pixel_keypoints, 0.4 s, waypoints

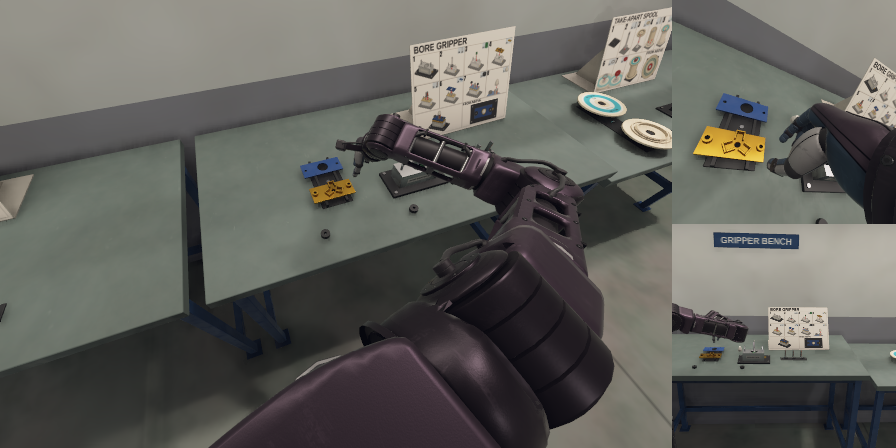R 52 -148 669, -20 54 82, 6 -83 56, 16, tips 13 19 105, 13 59 105, 6 36 62, -8 34 56, -18 33 50. Base. Camera 618, 0 -56 -83

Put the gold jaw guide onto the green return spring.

R500377605501436591496420592t500500500i500500500m500500500r500500499l500500500 B500500500
